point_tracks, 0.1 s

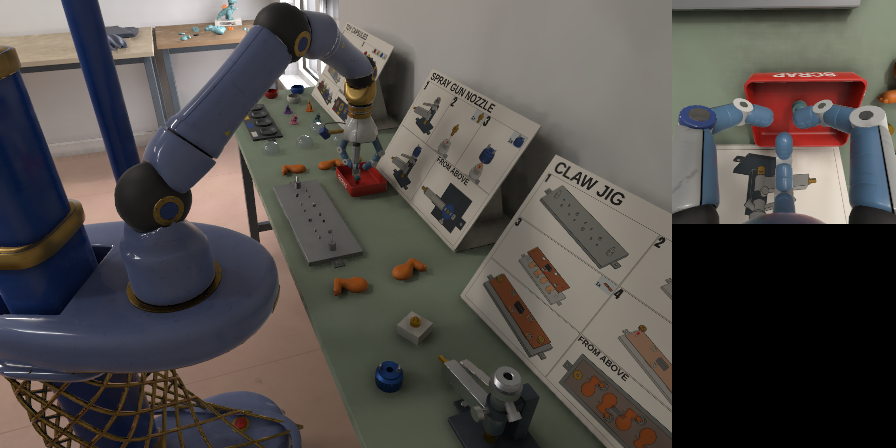R 58 -137 1206, 1 84 55, 20 -54 82, 22, tips 0 -20 132, 16 9 131, -16 9 131. Base. Camera 605, -1 -83 -55
0: (358.6, 125.4, 1.140)
1: (356.4, 173.5, 1.189)
2: (359.0, 166.2, 1.223)
3: (0.000, -0.020, 0.132)
4: (0.016, 0.009, 0.131)
5: (-0.016, 0.009, 0.131)
base: (0.000, 0.000, 0.000)

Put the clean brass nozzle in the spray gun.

0: (363.4, 128.7, 1.091)
1: (360.2, 179.0, 1.139)
2: (363.4, 170.8, 1.176)
3: (0.000, -0.021, 0.132)
4: (0.018, 0.011, 0.132)
5: (-0.018, 0.011, 0.132)
